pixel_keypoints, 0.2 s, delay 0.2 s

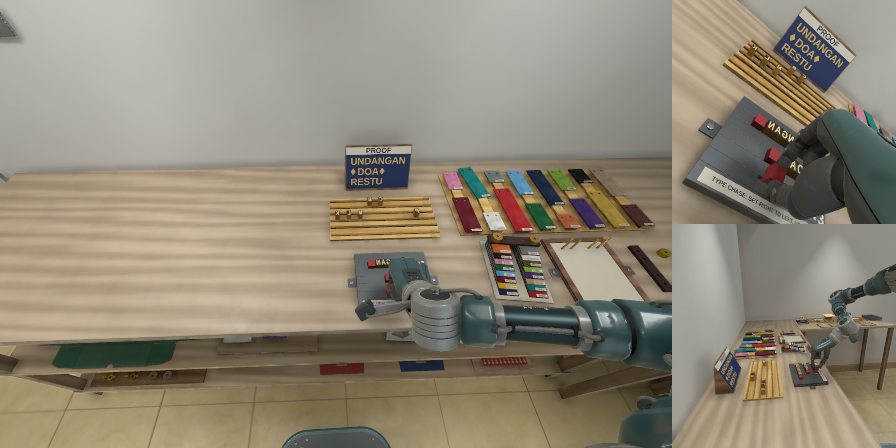R 129 143 647, -1 49 87, -2 -87 49, 5, tips 15 34 124, 16 62 125, 6 45 63, -10 43 56, -22 42 51. Base. Camera 652, 0 -62 -78

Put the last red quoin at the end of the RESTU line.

R567571505556601510555590504t501511497i502489497m500500500r500500500l501499501 B500500500
